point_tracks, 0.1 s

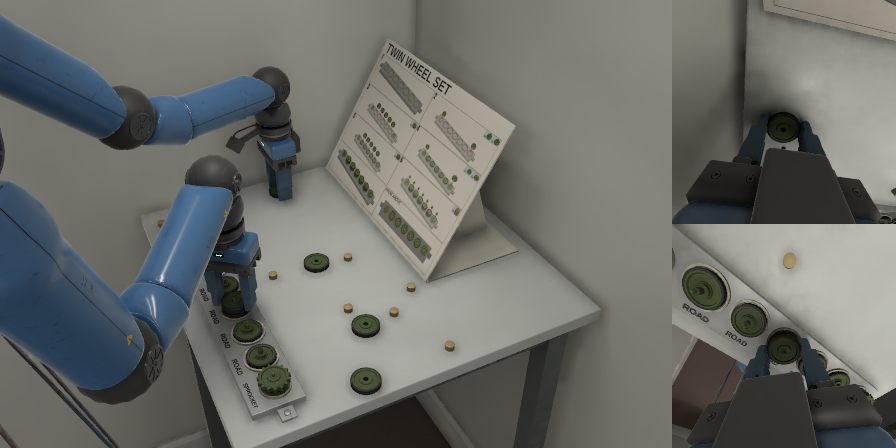R -164 119 1132, 5 81 59, 96 12 -24, 45. L -114 -75 1437, 4 80 59, 41 53 -74, 45. Base. Camera 1596, -4 -81 -59
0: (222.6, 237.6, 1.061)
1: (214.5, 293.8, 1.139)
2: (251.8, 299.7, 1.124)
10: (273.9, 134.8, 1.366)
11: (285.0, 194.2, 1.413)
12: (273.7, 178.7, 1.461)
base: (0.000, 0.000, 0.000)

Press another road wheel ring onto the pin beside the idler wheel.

0: (223.1, 239.8, 1.063)
1: (211.7, 295.5, 1.142)
2: (254.7, 302.4, 1.125)
10: (274.5, 134.8, 1.368)
11: (284.5, 193.0, 1.418)
12: (275.0, 179.9, 1.459)
